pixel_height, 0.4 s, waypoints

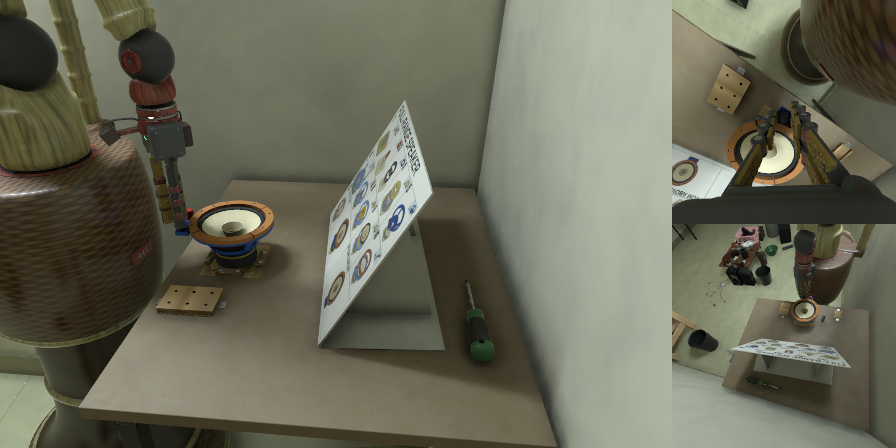R -294 430 797, 0 100 -1, -52 1 85, 22. Camera 539, 0 49 87, 100 1 0

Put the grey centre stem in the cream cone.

R175207121
